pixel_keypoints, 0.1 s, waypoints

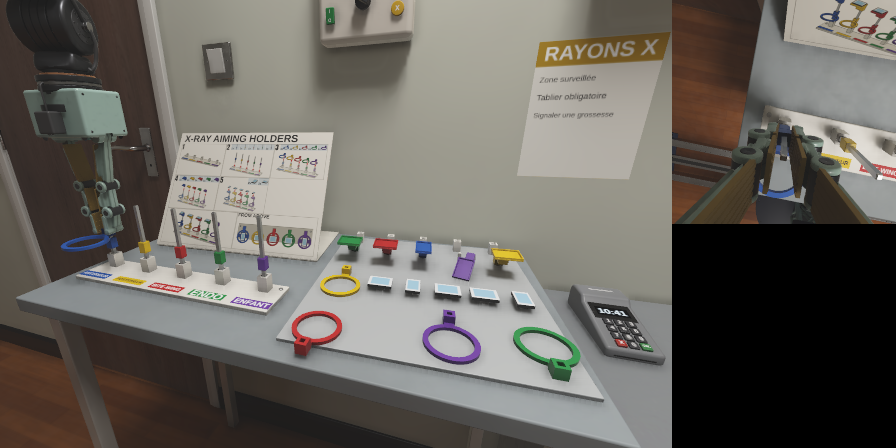R -460 -6 615, 1 95 32, 97 6 -23, 15. Camera 284, -1 -95 -31

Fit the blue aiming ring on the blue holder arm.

R256408503268497500276498505
